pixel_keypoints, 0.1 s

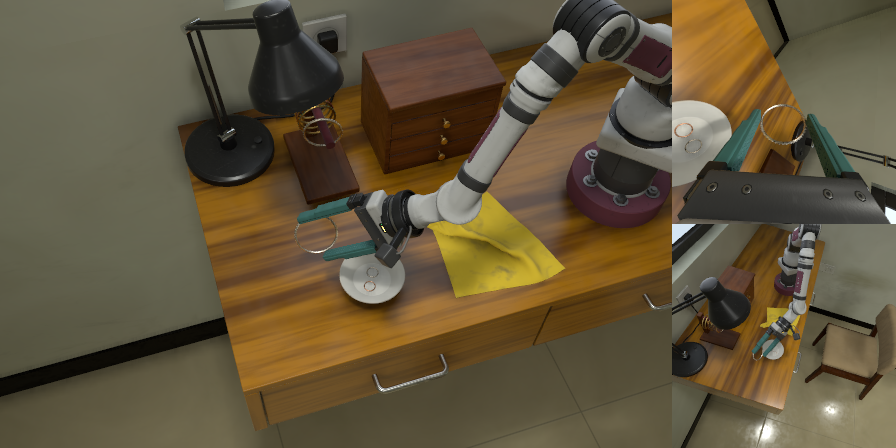R -27 19 1143, -80 20 57, -50 -75 -43, 67. Camera 1060, -1 -57 -82

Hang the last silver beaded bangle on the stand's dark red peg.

R554461510507495521479454514
